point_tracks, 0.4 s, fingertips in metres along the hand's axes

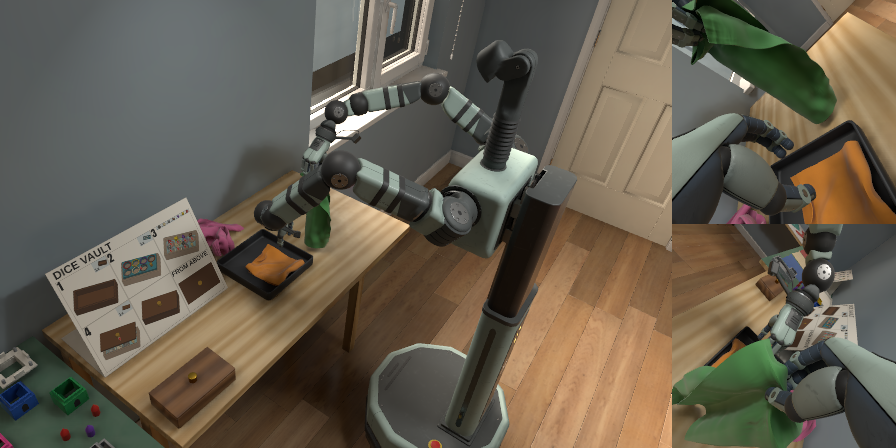R -62 -143 1653, -7 79 61, -63 44 -64, 0, tips 13 35 103, 18 48 105, 3 47 104, -10 44 102. L -154 41 1630, -6 73 68, -26 65 -72, 41, tips 13 -13 104, 20 -66 105, 5 -66 105, -8 -34 55. Base. Camera 1194, 8 -78 -62
0: (316.3, 140.8, 1.580)
1: (316.7, 174.5, 1.659)
2: (312.3, 177.0, 1.646)
3 thumb: (0.013, 0.035, 0.103)
4 index: (0.018, 0.048, 0.105)
5 middle: (0.003, 0.047, 0.104)
6 ring: (-0.010, 0.044, 0.102)
10: (283.0, 206.6, 1.548)
11: (279.8, 243.6, 1.608)
12: (286.5, 230.2, 1.651)
13 thumb: (0.013, -0.013, 0.104)
14 index: (0.020, -0.066, 0.105)
15 middle: (0.005, -0.066, 0.105)
16 ring: (-0.008, -0.034, 0.055)
base: (0.000, 0.000, 0.000)

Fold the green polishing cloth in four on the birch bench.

0: (316.3, 140.7, 1.580)
1: (316.7, 174.5, 1.659)
2: (312.3, 177.0, 1.646)
3 thumb: (0.014, 0.046, 0.098)
4 index: (0.018, 0.040, 0.102)
5 middle: (0.003, 0.043, 0.103)
10: (283.0, 206.6, 1.548)
11: (279.8, 243.7, 1.608)
12: (286.6, 230.1, 1.651)
13 thumb: (0.013, -0.012, 0.104)
14 index: (0.020, -0.065, 0.105)
16 ring: (-0.008, -0.033, 0.055)
